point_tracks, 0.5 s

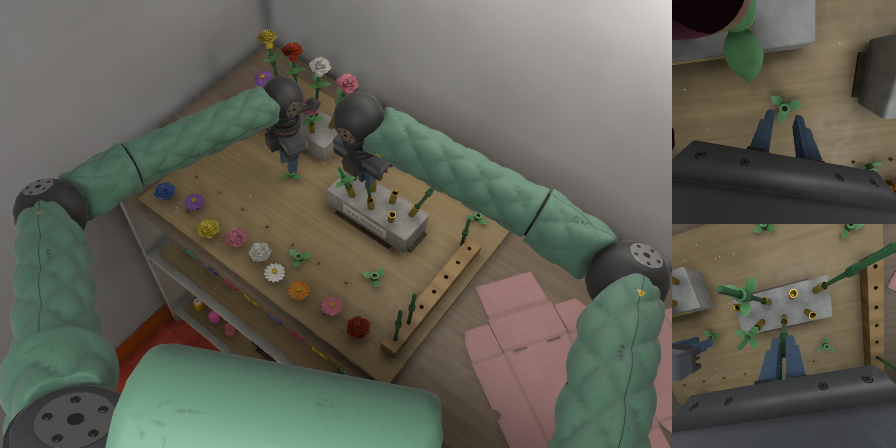R 62 -94 1296, 11 43 90, 78 53 -35, 7. L -110 -142 1494, 0 56 83, 52 71 -48, 27. Base. Camera 2017, 0 -56 -83
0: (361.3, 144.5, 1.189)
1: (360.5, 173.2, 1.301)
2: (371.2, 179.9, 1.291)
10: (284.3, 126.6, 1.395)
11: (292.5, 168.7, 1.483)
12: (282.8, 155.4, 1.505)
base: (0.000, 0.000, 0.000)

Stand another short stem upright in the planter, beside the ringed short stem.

0: (361.2, 148.4, 1.200)
1: (362.2, 177.4, 1.311)
2: (370.1, 182.3, 1.304)
10: (284.5, 130.0, 1.403)
11: (292.5, 171.8, 1.491)
12: (283.2, 158.4, 1.514)
